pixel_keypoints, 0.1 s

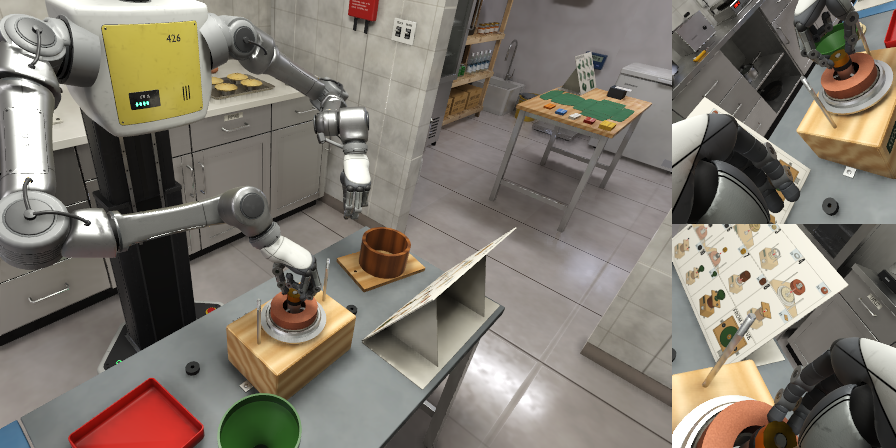R -92 147 939, -11 83 54, 98 17 -6, 24, tips 15 31 134, 26 71 135, 6 73 135, -11 44 67. L 33 -38 1140, -10 83 56, -20 -56 80, 25, tips 15 -30 134, 25 -71 135, 7 -71 135, -11 -44 71. Base. Camera 865, 10 -83 -56

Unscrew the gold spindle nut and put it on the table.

R460534496451600491465596504t503533487i497482494m500483494r500500497 L517418500509470503514486497t499500500i500500500m500500500r500500500 B500500500
